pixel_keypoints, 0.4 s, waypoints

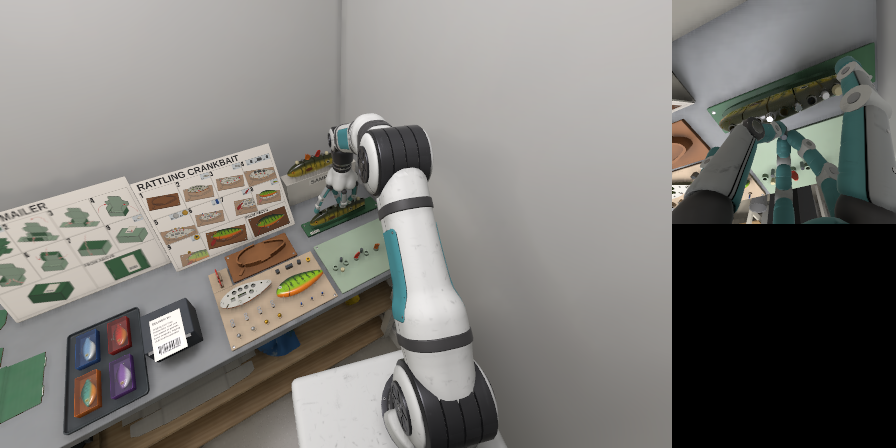R 19 -78 1017, 0 66 75, 70 54 -47, 5, tips 0 -10 146, 90 -30 145, 6 8 146, -7 9 146, -89 -29 145. Base. Camera 814, 0 -65 -76

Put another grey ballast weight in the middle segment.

R504421515502459512505462517t500509495i500500500m494493496r506493496l500500500 B500500500
